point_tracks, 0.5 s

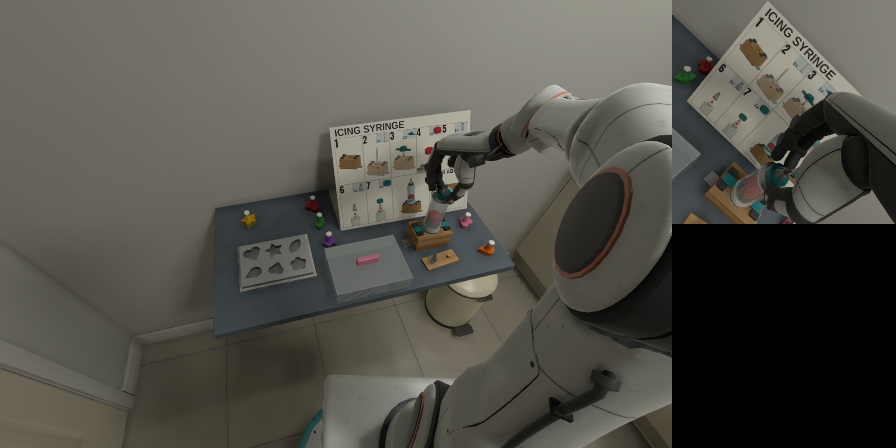R 269 -84 754, 1 65 76, -42 -69 59, 33, tips 21 39 176, 34 93 178, 9 93 178, -14 57 94, -30 55 84. Base. Head 2 50. Camera 719, 0 -65 -76
0: (457.2, 148.8, 0.663)
1: (449.8, 195.8, 0.738)
2: (436.4, 182.7, 0.770)
3: (0.021, 0.039, 0.176)
4: (0.034, 0.093, 0.178)
5: (0.009, 0.093, 0.178)
6: (-0.014, 0.057, 0.094)
7: (-0.030, 0.055, 0.084)
base: (0.000, 0.000, 0.000)
head: (0.029, 0.864)

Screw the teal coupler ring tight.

0: (457.4, 148.9, 0.664)
1: (453.7, 191.6, 0.749)
2: (432.2, 186.9, 0.760)
3: (0.021, 0.040, 0.176)
7: (-0.030, 0.056, 0.084)
